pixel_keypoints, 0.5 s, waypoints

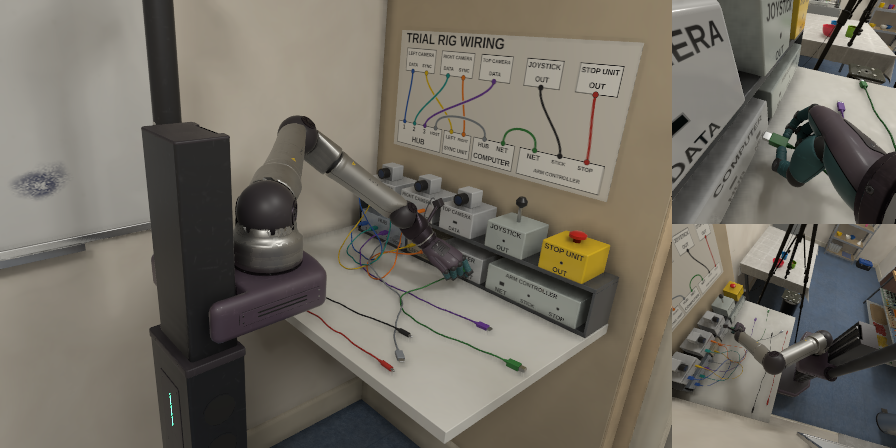R 338 142 1449, 37 69 62, 63 30 -72, 5, tips 20 33 106, 19 60 108, 6 45 62, -10 43 55, -22 42 50. Base. Camera 683, 4 -93 -36

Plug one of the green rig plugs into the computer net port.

R614531502619573500624576504t501511495i501489494m500500501r500500501l500500500 B500500500
